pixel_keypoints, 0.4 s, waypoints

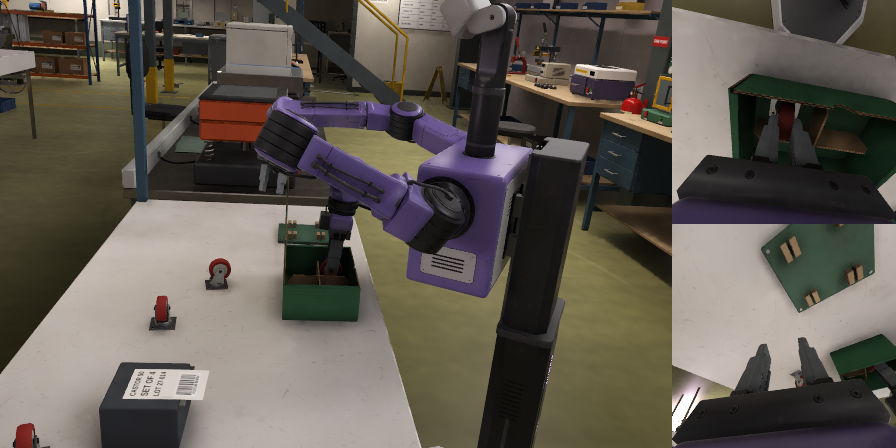R -178 -99 1676, -17 99 0, 95 16 -26, 40. L -8 86 1423, -17 93 32, 6 34 -94, 18. Base. Camera 626, 7 -94 -33

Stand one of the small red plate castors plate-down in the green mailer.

R442382500 L504485501496559508495553495
